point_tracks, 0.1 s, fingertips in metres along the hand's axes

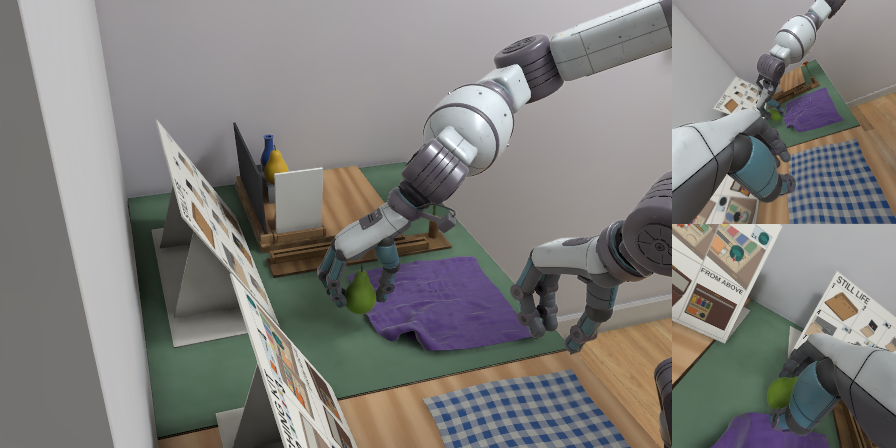R 42 121 1235, -3 86 51, -99 4 -11, 48, tips 21 22 153, 30 92 154, 5 89 154. L 283 133 897, -1 86 51, 56 43 -71, 23, tips 22 -36 154, 30 -80 155, 6 -80 154. Base. Camera 807, 1 -86 -51
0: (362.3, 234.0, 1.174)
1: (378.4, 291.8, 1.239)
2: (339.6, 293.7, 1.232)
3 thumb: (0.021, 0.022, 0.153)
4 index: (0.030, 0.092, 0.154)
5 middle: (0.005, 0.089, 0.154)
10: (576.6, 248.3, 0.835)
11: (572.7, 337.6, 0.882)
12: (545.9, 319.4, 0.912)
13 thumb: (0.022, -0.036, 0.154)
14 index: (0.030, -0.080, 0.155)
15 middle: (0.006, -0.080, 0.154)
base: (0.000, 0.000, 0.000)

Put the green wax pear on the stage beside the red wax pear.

0: (376.0, 218.8, 1.211)
1: (387.4, 275.6, 1.276)
2: (358.1, 277.4, 1.269)
3 thumb: (0.022, 0.029, 0.152)
4 index: (0.030, 0.087, 0.154)
5 middle: (0.005, 0.087, 0.153)
10: (576.7, 248.3, 0.836)
11: (573.0, 337.7, 0.882)
12: (545.9, 319.4, 0.912)
